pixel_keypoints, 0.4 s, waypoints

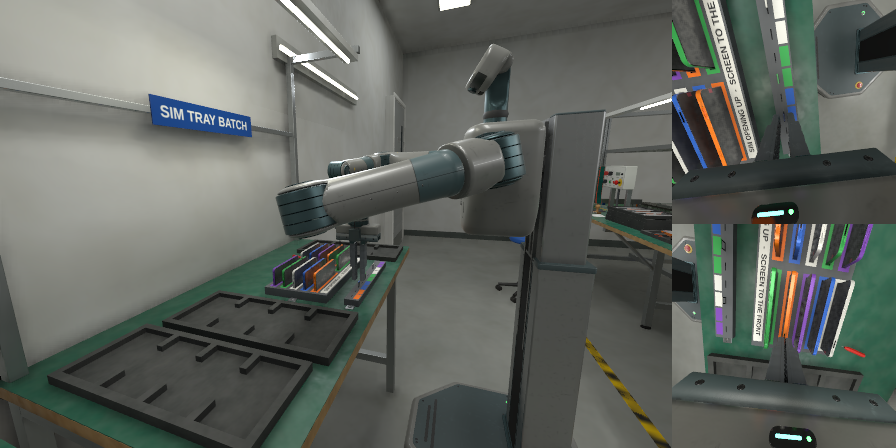R 16 50 1192, 2 98 19, -93 -5 36, 2. L 71 163 936, 2 98 19, 93 5 -36, 14. Base. Camera 1193, -2 -98 -19

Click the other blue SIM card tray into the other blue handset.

R502477498504521500502521497 L521525501 B500500500
